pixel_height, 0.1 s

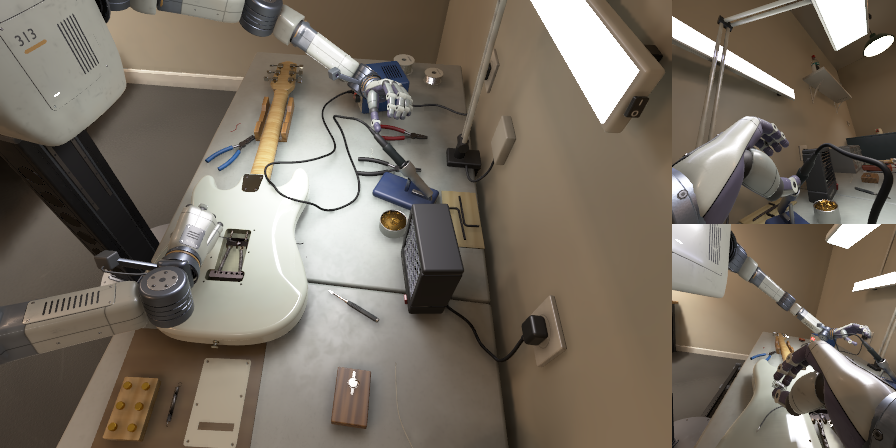R -293 606 469, -31 72 62, 37 -50 78, 8, tips 15 34 124, 24 57 126, 6 57 125, -10 43 55, -22 42 51. L 112 552 730, 2 31 -95, -45 85 27, 46, tips 15 -16 125, 21 -77 125, 4 -78 125, -12 -78 121, -28 -79 109. Base. Camera 716, 0 79 61, 100 0 0

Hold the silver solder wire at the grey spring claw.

R191222110500500500492t501512497i499494498m500495498r500500500l501500500 L384119162500500500501t500500500i501500500m501500500l500500500 B500500500
